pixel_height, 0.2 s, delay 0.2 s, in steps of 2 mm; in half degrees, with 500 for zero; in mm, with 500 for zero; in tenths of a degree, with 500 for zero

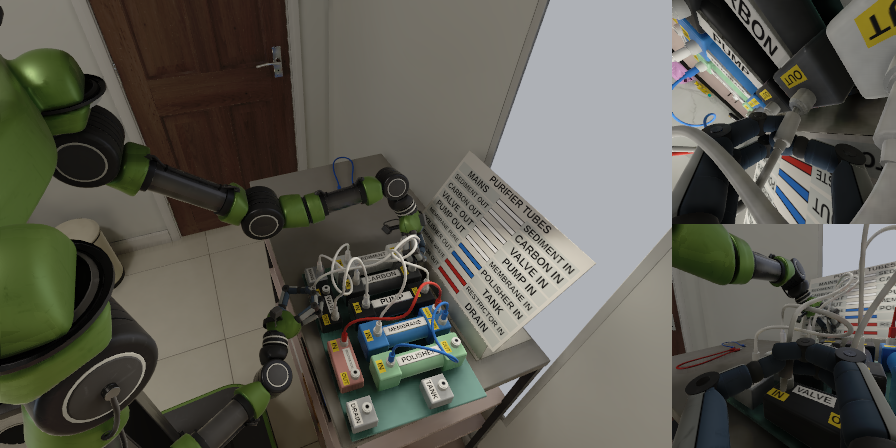R -53 791 582, 61 -25 75, 77 -5 -64, 0, tips 0 -7 125, 12 -2 124, -12 13 131. L 234 798 664, 20 63 -75, 56 55 62, 0, tips 0 -5 122, 12 -3 130, -12 6 126. Base. Camera 1757, 1 70 72, 100 -1 0

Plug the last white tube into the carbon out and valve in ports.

R312286482500500500500t500517486i500494495m500477486 L419264479500500500500t500488489i500519485m500512492 B500500500
